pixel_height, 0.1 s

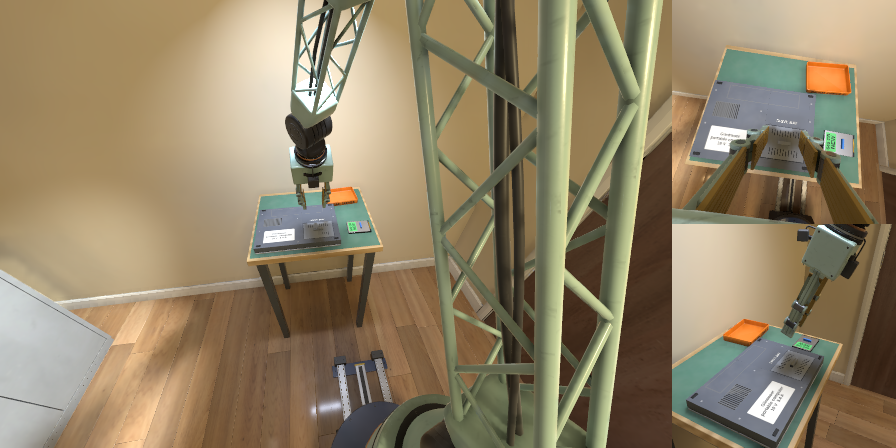R -82 502 677, -5 93 36, 99 0 15, 60. Camera 679, 0 67 74, 100 0 0

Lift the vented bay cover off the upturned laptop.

R313205158
